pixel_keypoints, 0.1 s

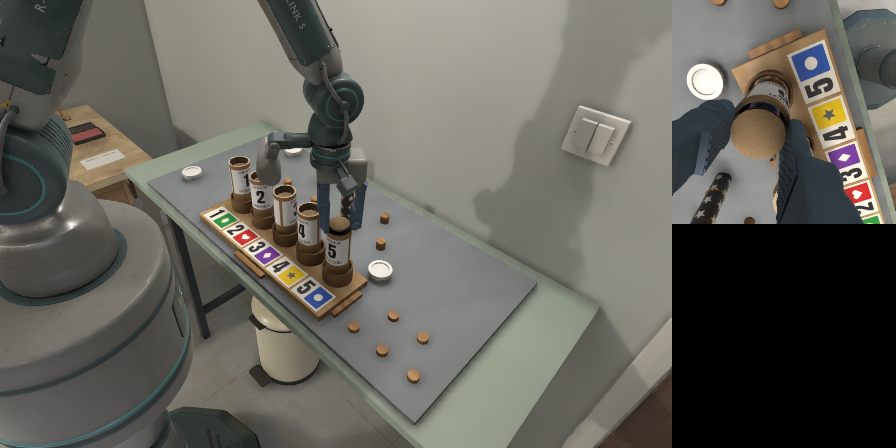R -13 -1 780, -4 77 64, -99 3 -10, 39. Base. Camera 667, 3 -77 -63

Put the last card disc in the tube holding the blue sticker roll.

R494416500511497501472498499 B500500500
